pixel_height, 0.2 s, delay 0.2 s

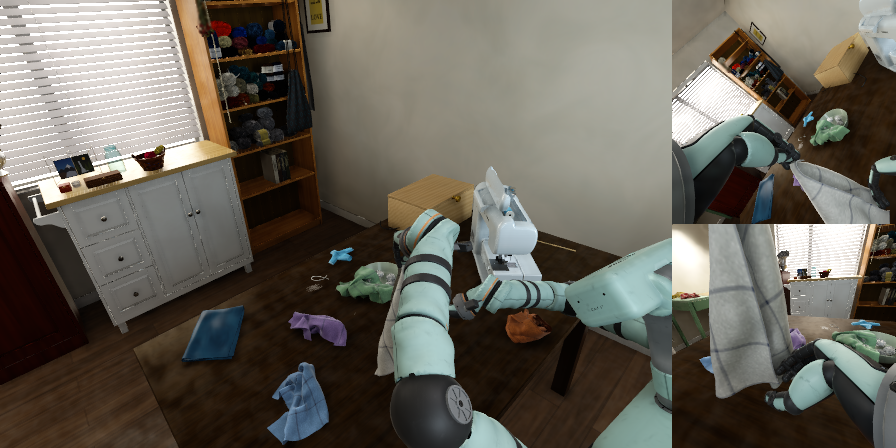R 153 694 678, -56 67 -48, -65 0 76, 24, tips 13 21 104, 18 58 106, 4 57 105. L 110 472 682, -7 97 24, 29 25 -92, 0, tips 14 -44 103, 22 -39 104, 5 -39 105. Base. Camera 845, -4 47 88, 100 8 0

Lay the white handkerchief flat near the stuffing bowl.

R415341145500500500499t500500500i500500499m500500500 L402262374t501487494i494509496m500505497 B500500500
